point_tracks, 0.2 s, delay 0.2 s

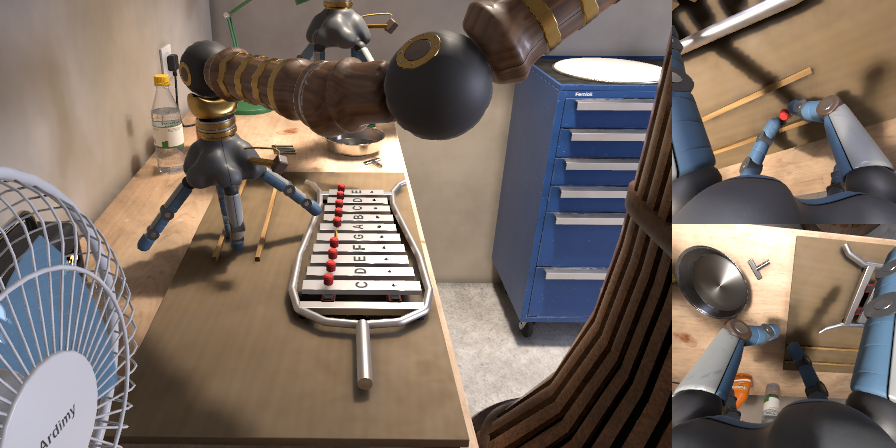R 5 -272 1277, 0 90 44, -66 33 -68, 23, tips 0 -21 179, 143 0 160, 0 21 179, -145 0 158. L -173 19 1020, 6 88 47, 32 42 -85, 23, tips 0 22 179, 146 0 158, 0 -22 179, -146 0 158. Base. Camera 499, 0 -90 -44
0: (337.2, 37.4, 1.224)
1: (343.7, 93.7, 1.292)
2: (330.5, 97.5, 1.263)
3: (0.000, -0.021, 0.179)
4: (0.143, 0.000, 0.160)
5: (0.000, 0.021, 0.179)
6: (-0.145, 0.000, 0.158)
10: (222.9, 168.8, 0.964)
11: (235.6, 239.6, 1.002)
12: (231.0, 228.4, 1.038)
13: (0.000, 0.022, 0.179)
14: (0.146, 0.000, 0.158)
15: (0.000, -0.022, 0.179)
16: (-0.146, 0.000, 0.158)
base: (0.000, 0.000, 0.000)

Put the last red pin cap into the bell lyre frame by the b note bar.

0: (337.3, 37.4, 1.224)
1: (343.7, 93.7, 1.292)
2: (330.5, 97.5, 1.262)
4: (0.147, 0.000, 0.156)
10: (223.3, 169.4, 0.965)
11: (235.4, 238.8, 1.006)
12: (231.8, 230.1, 1.035)
13: (0.000, 0.017, 0.179)
14: (0.146, 0.000, 0.157)
15: (0.000, -0.016, 0.179)
